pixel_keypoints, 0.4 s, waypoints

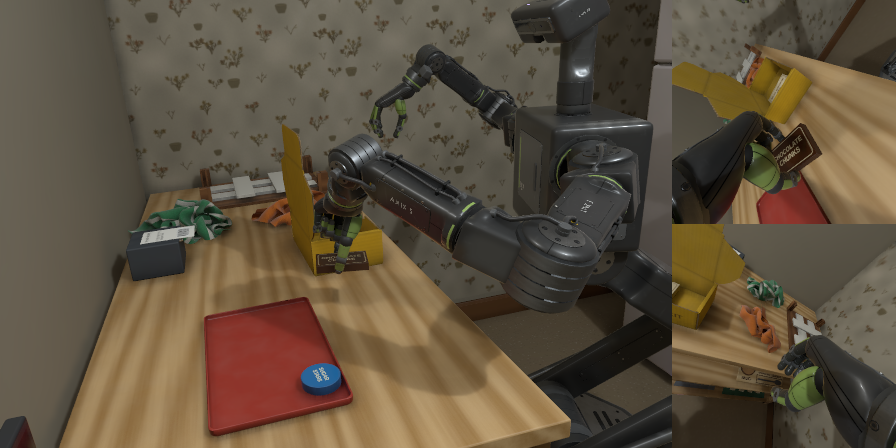R 145 -253 1445, -1 94 33, -100 -4 8, 26, tips 15 26 124, 21 68 126, 4 67 125, -12 68 122, -27 70 109. L 5 59 912, -18 93 32, 4 33 -94, 32, tips 15 -14 124, 15 -77 125, 6 -45 62, -10 -43 56, -22 -42 51. Base. Camera 456, -8 -94 -33

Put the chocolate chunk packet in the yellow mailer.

R553297500557363500544363500t500500500i500500499m500500500r500499500l500500500 L546422566535520570531509551t501476495i503523495m500501501r500500500l501501501 B500500500
